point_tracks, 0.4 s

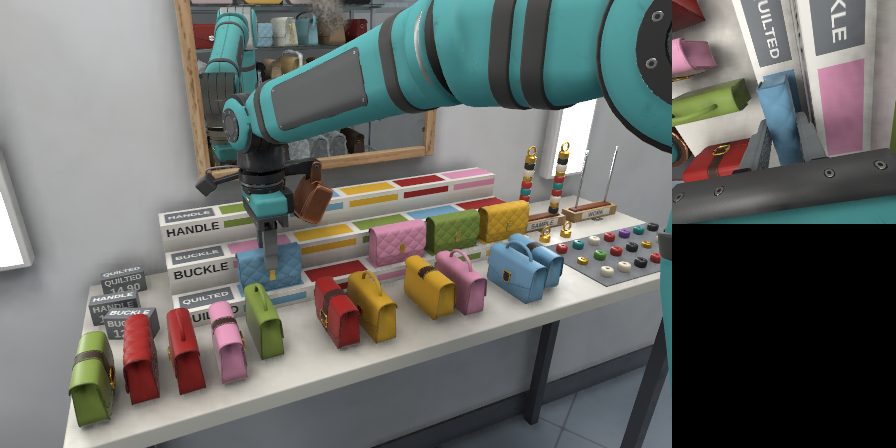R -113 55 758, 1 92 39, -38 -36 85, 30. Base. Camera 436, -1 -92 -40
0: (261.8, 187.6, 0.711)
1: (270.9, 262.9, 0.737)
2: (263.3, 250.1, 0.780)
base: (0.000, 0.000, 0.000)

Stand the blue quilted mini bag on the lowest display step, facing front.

0: (261.1, 187.9, 0.711)
1: (271.9, 264.7, 0.732)
2: (262.5, 248.9, 0.785)
